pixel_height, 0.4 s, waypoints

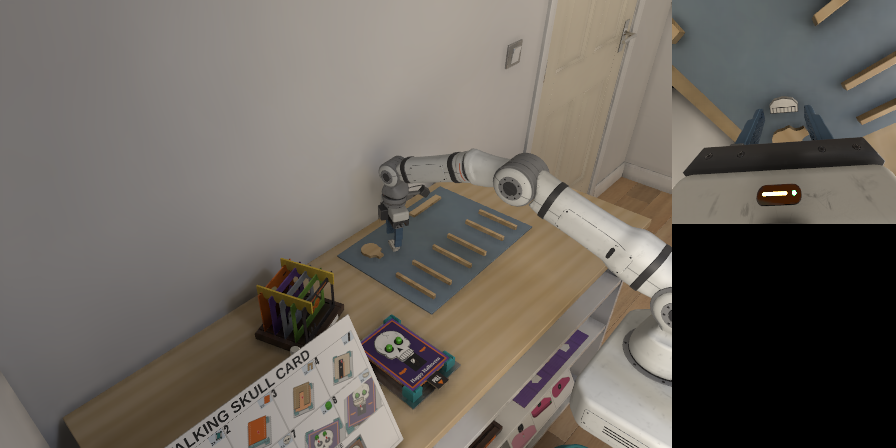R 117 1003 1282, 0 100 1, 26 1 -97, 57. Base. Camera 1049, -3 59 80, 100 5 0

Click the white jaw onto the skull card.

R393241022500500500500 B500500500
